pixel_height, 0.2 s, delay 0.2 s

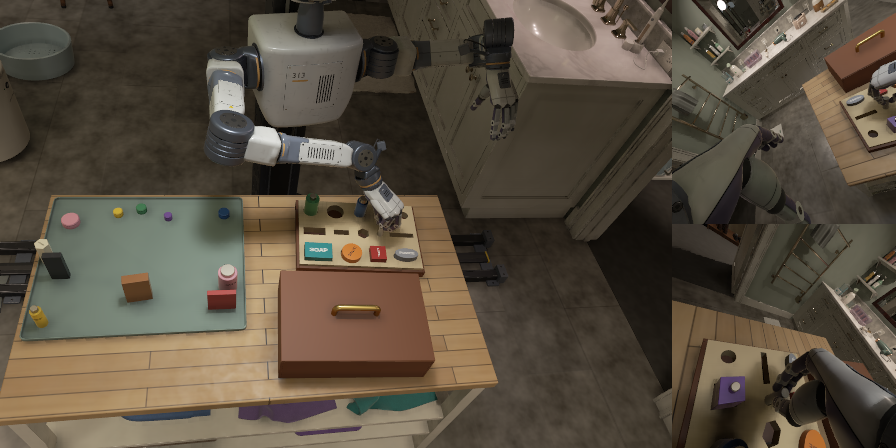R 294 1072 880, 3 100 -4, 86 -4 -50, 5, tips 15 36 124, 25 54 125, 6 58 125, -10 42 56, -22 42 51. L 532 854 1085, 0 100 0, -34 0 94, 96, tips 15 12 123, 21 -106 124, 4 -106 125, -13 -107 122, -28 -104 102. Base. Camera 1153, 12 77 62, 99 -15 0

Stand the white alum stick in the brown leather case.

R381225068500500500495t501515495i498493497m499491496r500501499l501500500 L484120299
